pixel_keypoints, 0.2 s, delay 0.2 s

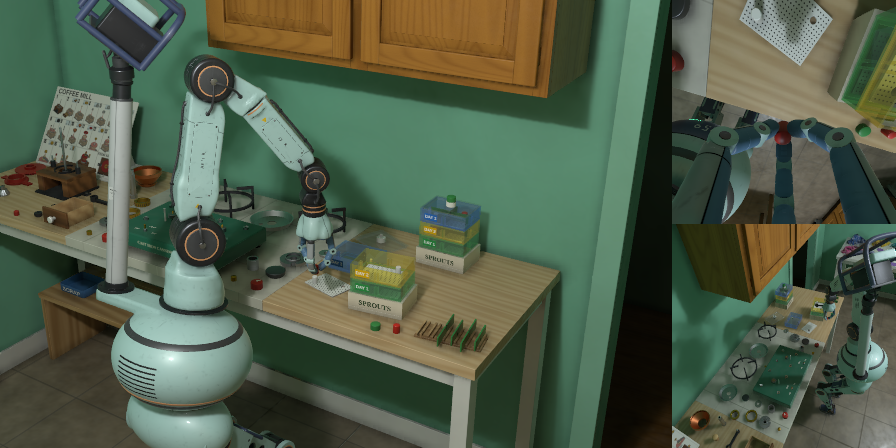R -52 109 2201, 1 91 41, 73 27 -63, 12, tips 0 -15 146, 11 6 145, -13 7 146. Base. Camera 1116, 0 -91 -41

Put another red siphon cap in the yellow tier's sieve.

R508461491504526487512526495t500514493i482490489m517490489 B500500500
